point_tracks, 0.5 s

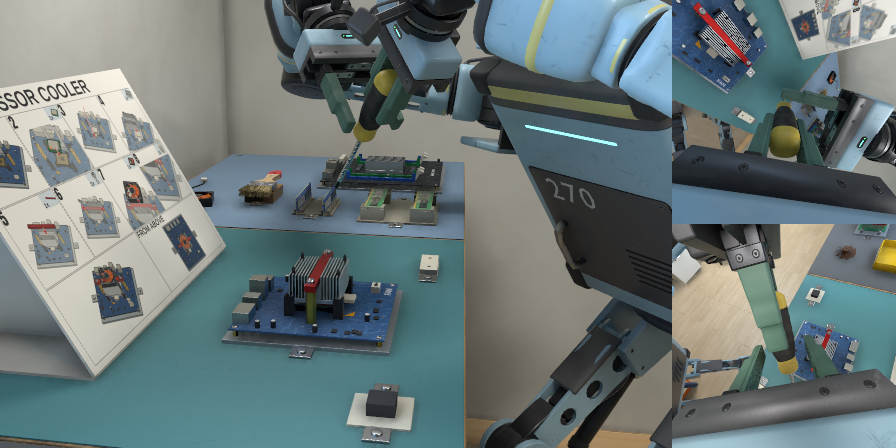R 41 -124 871, 32 85 -42, -89 12 -44, 54. L 52 -140 850, -31 55 77, -34 -82 45, 29. Base. Camera 348, 1 -96 -28
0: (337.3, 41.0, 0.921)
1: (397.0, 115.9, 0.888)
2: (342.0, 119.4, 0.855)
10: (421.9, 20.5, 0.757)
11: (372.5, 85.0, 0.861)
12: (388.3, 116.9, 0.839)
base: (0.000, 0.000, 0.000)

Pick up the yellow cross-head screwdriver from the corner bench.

0: (323.5, 16.9, 0.947)
1: (381.0, 88.7, 0.913)
2: (327.0, 91.1, 0.880)
10: (422.1, 20.0, 0.757)
11: (376.7, 94.1, 0.854)
12: (383.2, 107.1, 0.845)
